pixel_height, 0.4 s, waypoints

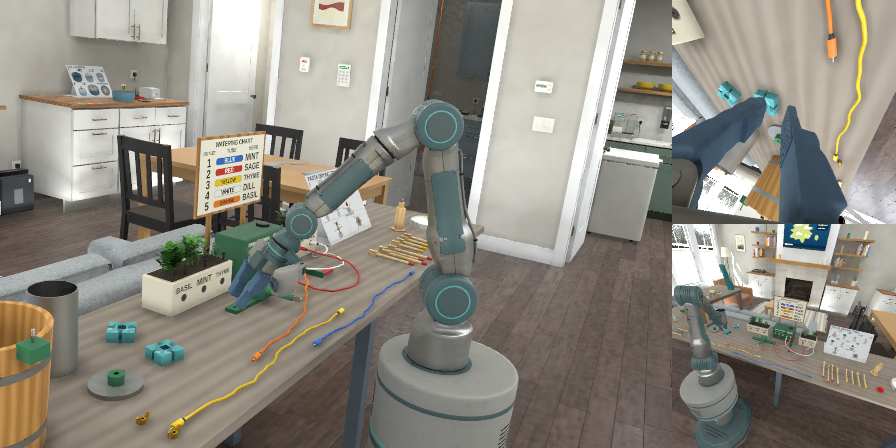R -166 587 1418, -51 86 -3, 55 30 -78, 24. Base. Camera 743, 3 25 97, 99 -11 0

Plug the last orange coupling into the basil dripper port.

R246311124512469459500 B500500500
